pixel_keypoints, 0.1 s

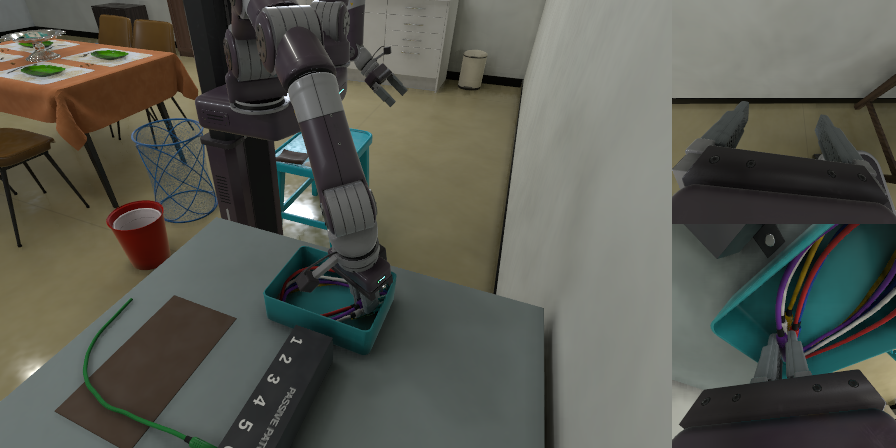R 53 134 679, 16 69 70, -65 -46 60, 12. L 220 -460 1400, 71 70 8, -51 59 -62, 94. Base. Camera 559, 0 -81 -59

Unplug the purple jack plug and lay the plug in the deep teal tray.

R522553504533624507526614496 L536272500553318500566300500 B500500500
